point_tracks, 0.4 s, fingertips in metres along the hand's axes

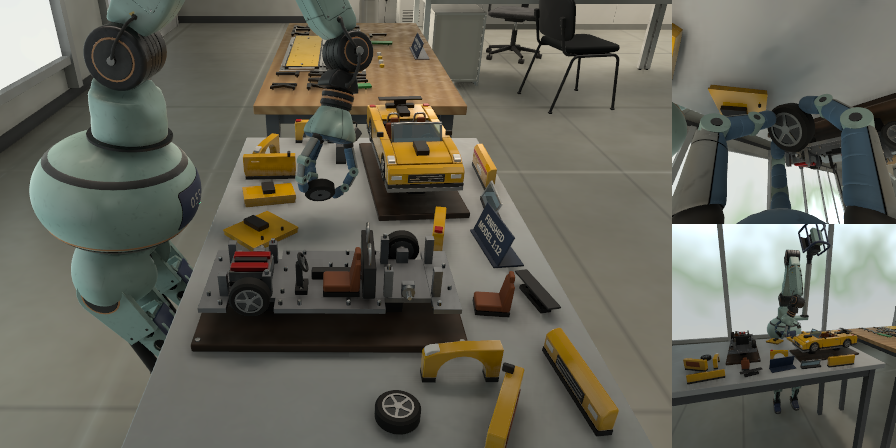R -33 -67 1055, -22 97 9, 47 19 -87, 42, tips 0 -19 141, 33 8 145, -33 9 145. Base. Camera 550, 0 -87 -49
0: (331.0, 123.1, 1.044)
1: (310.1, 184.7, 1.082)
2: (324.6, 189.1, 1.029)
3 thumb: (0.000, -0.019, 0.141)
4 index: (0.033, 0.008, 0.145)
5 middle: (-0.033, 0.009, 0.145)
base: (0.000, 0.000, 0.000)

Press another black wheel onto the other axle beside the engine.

0: (293.7, 140.2, 0.977)
1: (287.7, 209.8, 1.001)
2: (290.0, 209.7, 0.955)
4 index: (0.007, 0.004, 0.136)
5 middle: (-0.007, 0.004, 0.136)
